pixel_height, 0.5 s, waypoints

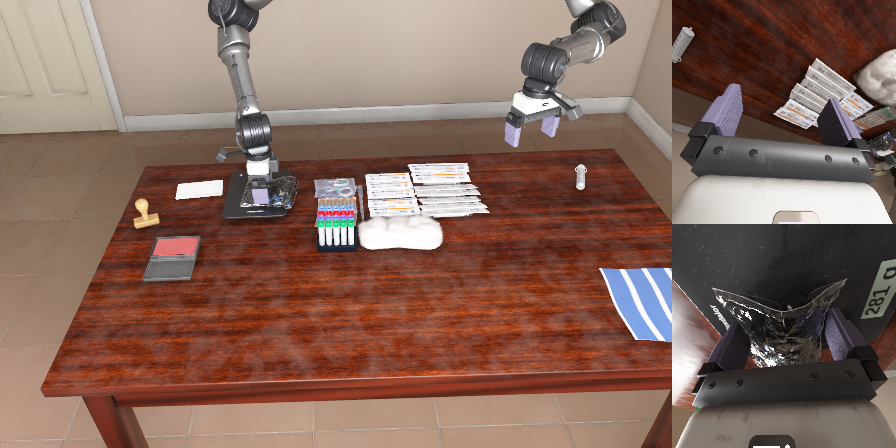R -225 849 1266, 0 100 0, -1 0 100, 94. L 429 666 1186, 0 100 0, -92 0 -40, 94. Base. Camera 890, -2 61 79, 100 4 0

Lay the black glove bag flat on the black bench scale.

R261182060500500500501 L529133224 B500500500
